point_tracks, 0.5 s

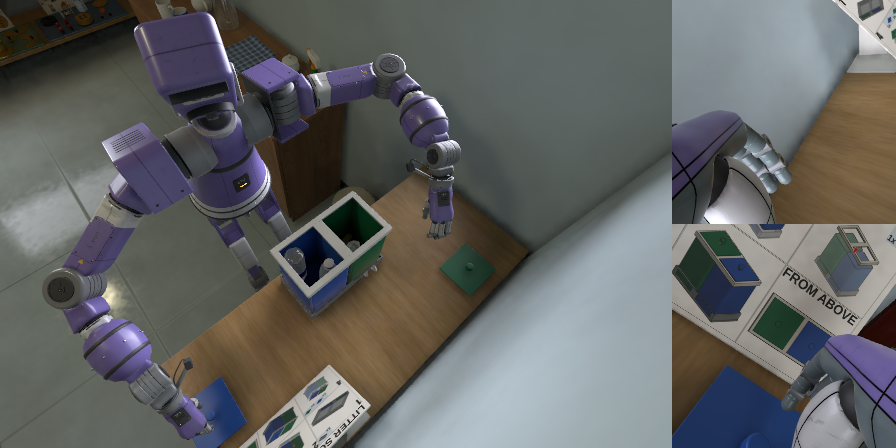R -366 536 912, -2 48 88, 62 69 -37, 31, tips 15 15 124, 15 78 125, 6 43 74, -10 40 66. L 278 3 984, -2 48 87, -15 -87 48, 48, tips 15 -15 124, 21 -78 126, 4 -79 125, -13 -79 122. Base. Camera 1145, 2 -48 -88
0: (187.5, 417.0, 0.807)
1: (199.3, 407.2, 0.921)
2: (207.9, 423.7, 0.902)
3: (0.015, 0.015, 0.124)
4: (0.015, 0.078, 0.125)
5: (0.006, 0.043, 0.074)
6: (-0.010, 0.040, 0.066)
10: (439.5, 202.5, 0.879)
11: (424.3, 214.4, 1.000)
12: (430.6, 234.0, 0.967)
13: (0.015, -0.015, 0.124)
14: (0.021, -0.078, 0.126)
15: (0.004, -0.079, 0.125)
16: (-0.013, -0.079, 0.122)
base: (0.000, 0.000, 0.000)

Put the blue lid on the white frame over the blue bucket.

0: (194.5, 415.9, 0.848)
1: (205.6, 408.0, 0.961)
2: (212.6, 421.3, 0.946)
3: (0.015, 0.020, 0.124)
4: (0.015, 0.073, 0.125)
10: (439.5, 202.6, 0.879)
11: (424.2, 214.4, 1.000)
12: (430.6, 234.1, 0.967)
